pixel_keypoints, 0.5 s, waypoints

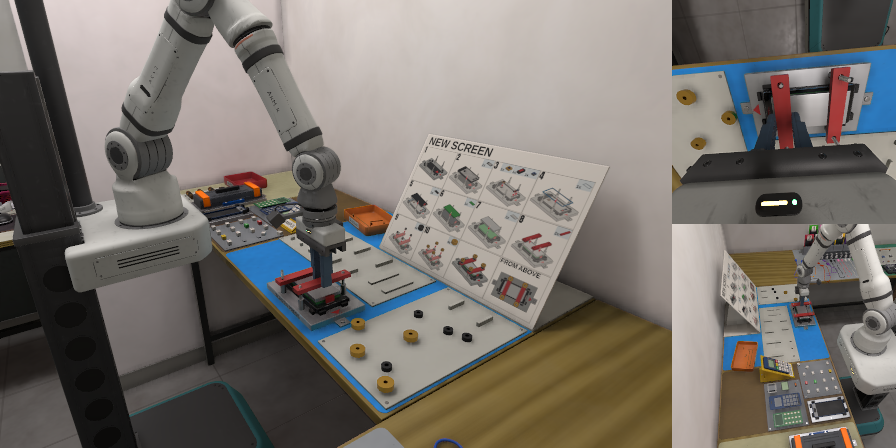R -28 107 868, 3 93 37, -54 -29 79, 21. Base. Camera 1305, -3 -93 -37

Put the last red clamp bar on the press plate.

R483502505491590507481579502 B500500500
